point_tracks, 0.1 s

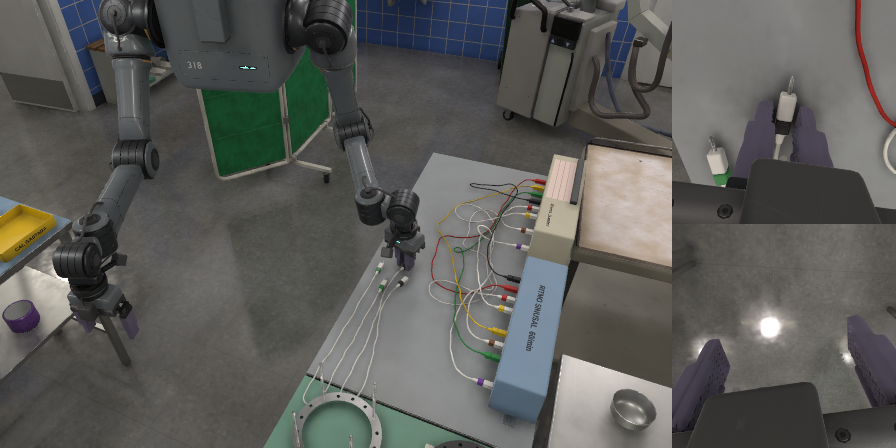R -495 229 1141, 3 76 65, -98 -10 16, 94. L 186 103 1384, 12 69 72, 72 44 -54, 18. Base. Camera 996, -3 -76 -65
0: (92.0, 289.9, 1.064)
1: (133.9, 330.4, 1.132)
2: (86.8, 323.6, 1.151)
10: (403.2, 231.2, 1.298)
11: (410.3, 265.0, 1.374)
12: (399.0, 258.1, 1.395)
base: (0.000, 0.000, 0.000)

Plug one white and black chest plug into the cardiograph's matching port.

0: (91.9, 289.9, 1.064)
1: (133.9, 330.5, 1.132)
2: (86.7, 323.6, 1.150)
10: (403.2, 231.1, 1.298)
11: (407.8, 263.3, 1.379)
12: (401.5, 259.5, 1.390)
